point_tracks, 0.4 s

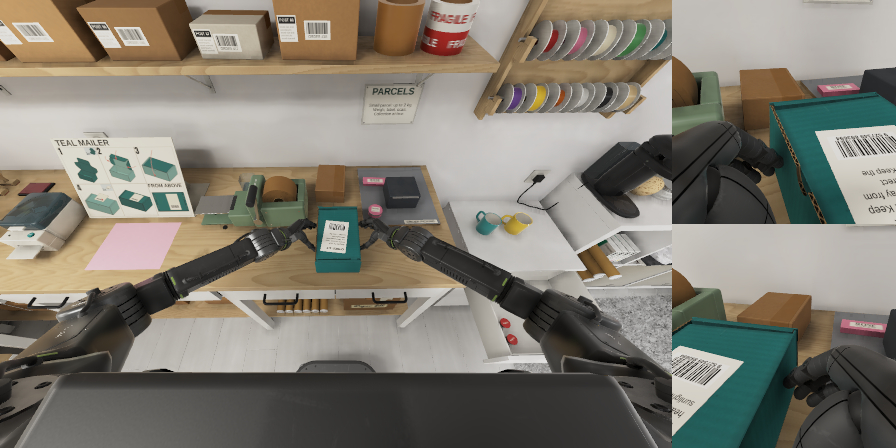R 84 38 730, -67 41 62, 4 -82 58, 76, tips 11 -3 104, 18 86 105, 3 86 105, -10 86 102, -23 84 88. L -69 41 730, 67 40 63, 6 81 -58, 77, tips 7 5 104, 15 -85 106, 3 -85 105, -11 -86 102, -23 -85 87. Base. Head 0 54. Camera 1585, 0 -58 -82
0: (390.9, 219.4, 0.655)
1: (361.1, 247.8, 0.702)
2: (360.3, 222.7, 0.758)
3: (0.011, -0.003, 0.104)
4: (0.018, 0.086, 0.105)
5: (0.003, 0.086, 0.105)
6: (-0.010, 0.086, 0.102)
7: (-0.023, 0.084, 0.088)
10: (283.9, 220.4, 0.654)
11: (313.8, 248.5, 0.702)
12: (313.6, 223.4, 0.758)
13: (0.007, 0.005, 0.104)
14: (0.015, -0.085, 0.106)
15: (0.003, -0.085, 0.105)
16: (-0.011, -0.086, 0.102)
17: (-0.023, -0.085, 0.087)
base: (0.000, 0.000, 0.000)
head: (0.001, 0.950)

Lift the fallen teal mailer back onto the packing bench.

0: (389.6, 219.4, 0.654)
1: (359.8, 247.6, 0.701)
2: (359.0, 223.1, 0.756)
3: (0.017, -0.003, 0.104)
4: (0.020, 0.080, 0.107)
7: (-0.023, 0.085, 0.087)
10: (284.4, 220.6, 0.654)
11: (314.4, 248.8, 0.701)
12: (314.3, 223.3, 0.757)
13: (0.013, 0.005, 0.104)
14: (0.018, -0.084, 0.106)
17: (-0.023, -0.084, 0.088)
base: (0.031, -0.029, 0.015)
